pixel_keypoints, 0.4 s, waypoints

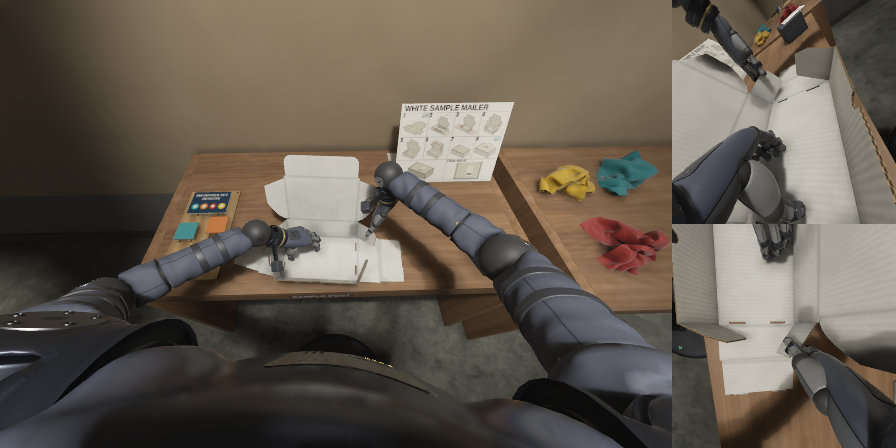R 186 40 720, 56 78 27, -48 4 87, 28, tips 56 104 74, 24 141 101, 4 153 102, -18 145 98, -39 122 87. L -109 101 773, 0 53 85, -90 36 -22, 73, tips 15 -3 124, 21 -91 125, 4 -90 125, -12 -91 122, -28 -92 108. Base. Head 8 57. Camera 721, 0 -54 -84

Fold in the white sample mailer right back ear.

R518477487544523478532523491i505504493m500500500r500500500l499502497 L463521523453555514480538520t499500500i500500500m499486502r500500500 B500500500
